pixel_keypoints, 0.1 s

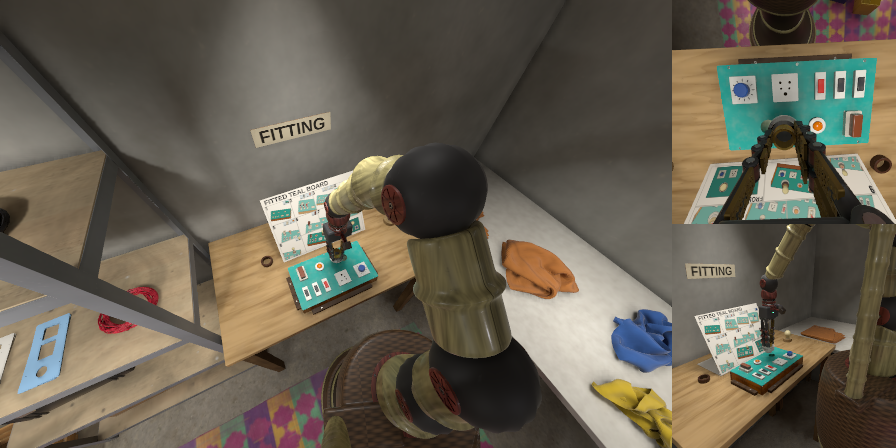R 3 110 883, -1 61 80, -91 32 -26, 33. Base. Camera 914, 0 -60 -80

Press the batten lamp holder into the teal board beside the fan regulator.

R506511529510534525501539529 B500500500
